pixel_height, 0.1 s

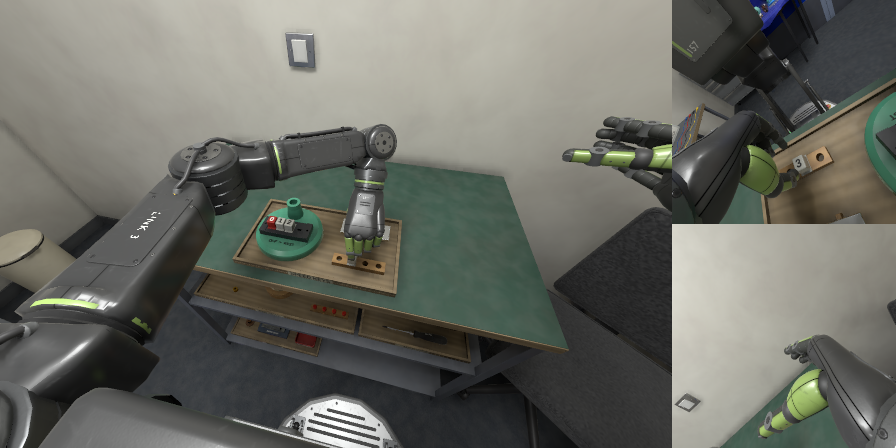R 339 159 296, -57 18 80, 81 -3 58, 96, tips 15 -12 123, 21 106 124, 4 106 125, -13 107 122, -28 104 102. L 38 433 331, -1 100 1, 19 0 98, 20, tips 15 -23 124, 15 -71 125, 6 -44 74, -10 -40 66, -21 -39 59. Base. Camera 515, 0 73 68, 100 0 0

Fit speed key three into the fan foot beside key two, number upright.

R594139356500500500500 L353248076499505499499t500500500i500500500m500500500r500500500l501500500 B500500500
